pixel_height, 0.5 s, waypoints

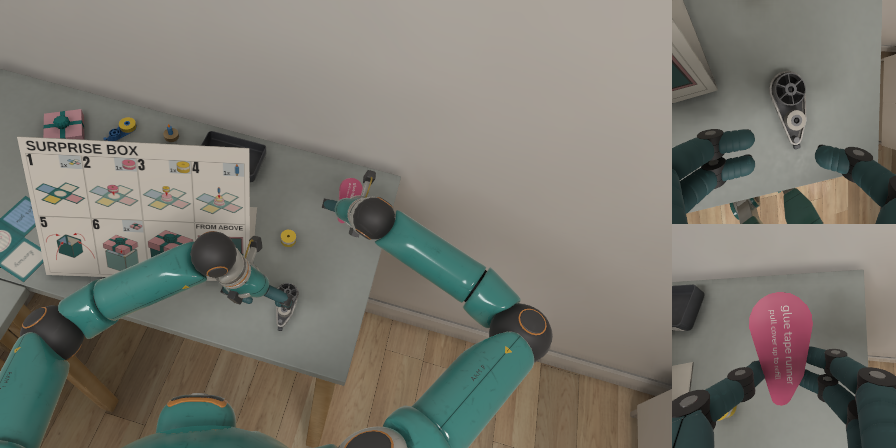R 99 976 651, -12 79 61, 98 21 -8, 27, tips 0 -23 145, 12 24 146, -12 19 146. L -60 1007 448, 32 94 9, 90 -27 -35, 47, tips 0 33 130, 12 -31 130, -12 -31 130. Base. Camera 1077, 6 85 53, 100 -8 0

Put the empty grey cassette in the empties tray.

R347205102503500501485t500533483i500472489m500474488 L286286054478430528499t500499501i500500500m500500500 B500500500
